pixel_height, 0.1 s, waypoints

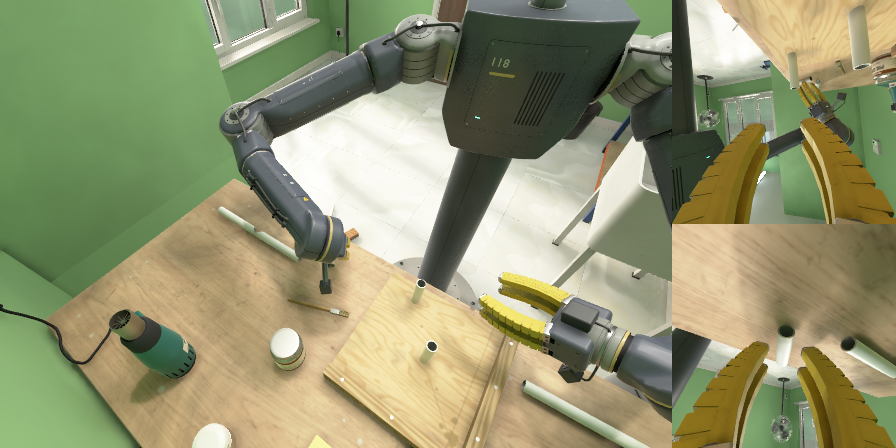R -38 658 462, 5 87 49, -99 0 11, 40. L 267 519 260, -61 37 70, -75 0 -66, 43. Camera 694, -3 77 64, 100 4 0

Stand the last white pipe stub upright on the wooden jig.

R331254014500500500499 L493293175500500500499
